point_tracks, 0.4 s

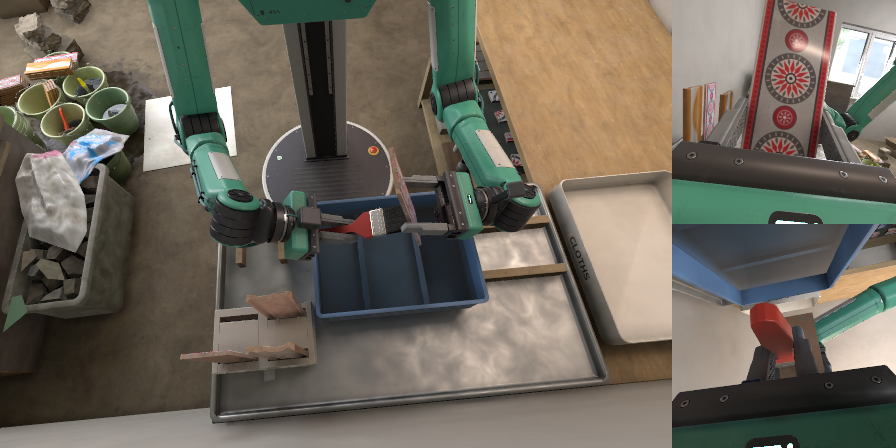R 24 14 649, 89 11 44, -8 -92 39, 19. L 118 -33 588, -97 -1 -22, -8 -92 39, 75. Base. Camera 1570, -3 -40 -92
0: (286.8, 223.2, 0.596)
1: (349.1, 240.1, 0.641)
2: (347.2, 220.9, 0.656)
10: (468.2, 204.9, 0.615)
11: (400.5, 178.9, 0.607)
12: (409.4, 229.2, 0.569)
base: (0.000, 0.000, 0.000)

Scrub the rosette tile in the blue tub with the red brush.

0: (258.6, 204.1, 0.515)
1: (332.1, 219.3, 0.563)
2: (331.1, 208.1, 0.571)
10: (468.1, 205.4, 0.615)
11: (400.9, 181.9, 0.605)
12: (408.9, 226.8, 0.571)
